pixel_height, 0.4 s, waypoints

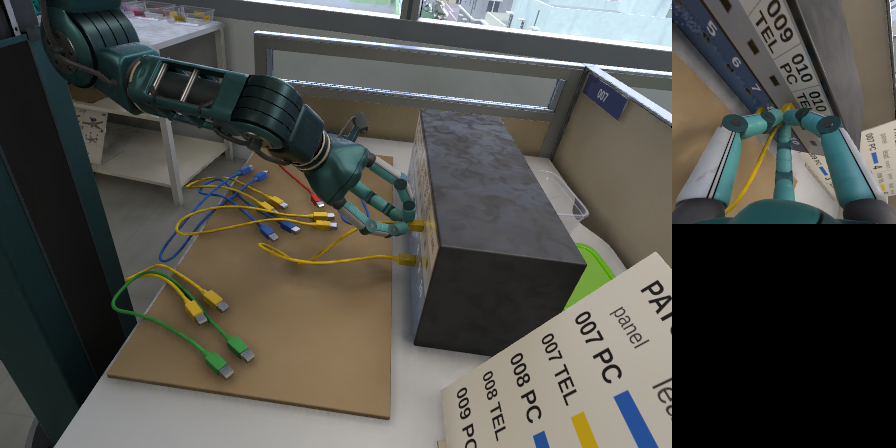R 116 323 491, 83 55 -10, 17 -42 -89, 4, tips 0 -10 152, 7 4 151, -11 6 153. Base. Camera 442, 4 57 82, 100 -7 0

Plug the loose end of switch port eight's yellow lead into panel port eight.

R400218117500500499496t500513493i483491489m519489488 B500500500
